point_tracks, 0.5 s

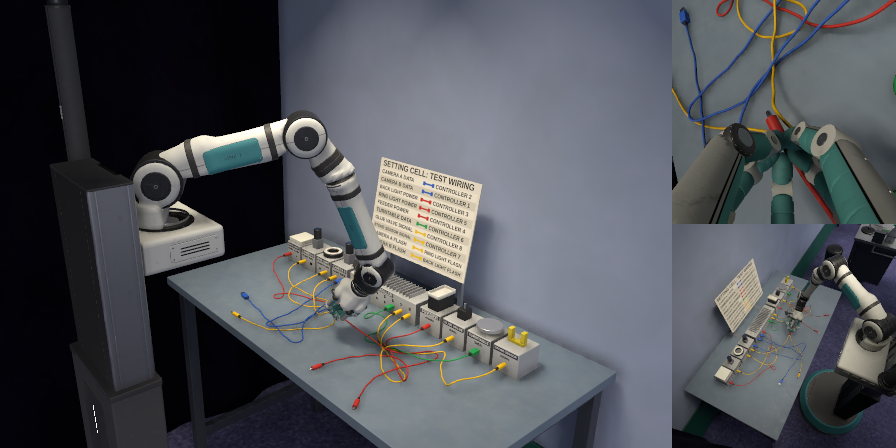R 3 250 1817, -41 51 75, 46 83 -32, 6, tips 0 -10 146, 11 -4 147, 7 8 146, -8 8 146, -11 -4 146. Base. Camera 1748, 0 -94 -34
0: (354.3, 291.6, 1.727)
1: (334.1, 305.6, 1.821)
2: (338.1, 313.4, 1.813)
3: (0.000, -0.010, 0.146)
4: (0.011, -0.004, 0.147)
5: (0.007, 0.008, 0.146)
6: (-0.008, 0.008, 0.146)
7: (-0.011, -0.004, 0.146)
base: (0.000, 0.000, 0.000)

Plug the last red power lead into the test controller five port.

0: (350.0, 282.1, 1.785)
1: (344.8, 293.0, 1.896)
2: (345.2, 299.3, 1.888)
3: (0.000, -0.006, 0.143)
4: (0.003, -0.001, 0.142)
5: (0.003, 0.004, 0.143)
6: (-0.003, 0.004, 0.143)
7: (-0.004, -0.001, 0.142)
